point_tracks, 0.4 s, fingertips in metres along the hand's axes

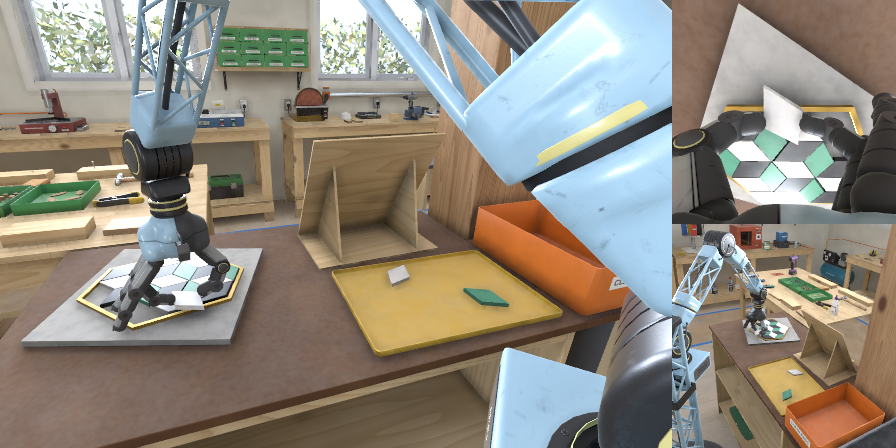R -285 141 689, 0 92 39, -88 19 -44, 38, tips 0 -33 158, 30 111 168, 0 28 160, -30 113 167. Base. Camera 1329, 1 -92 -39
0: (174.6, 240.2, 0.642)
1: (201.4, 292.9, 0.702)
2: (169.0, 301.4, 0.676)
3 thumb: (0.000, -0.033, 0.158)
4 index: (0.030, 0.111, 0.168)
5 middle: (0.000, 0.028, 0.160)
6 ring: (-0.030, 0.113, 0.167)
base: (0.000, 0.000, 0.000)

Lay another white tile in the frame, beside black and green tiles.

0: (118.5, 238.4, 0.645)
1: (143.4, 289.8, 0.709)
2: (120.9, 300.4, 0.676)
3 thumb: (0.000, -0.031, 0.157)
5 middle: (0.000, 0.025, 0.159)
6 ring: (-0.030, 0.117, 0.164)
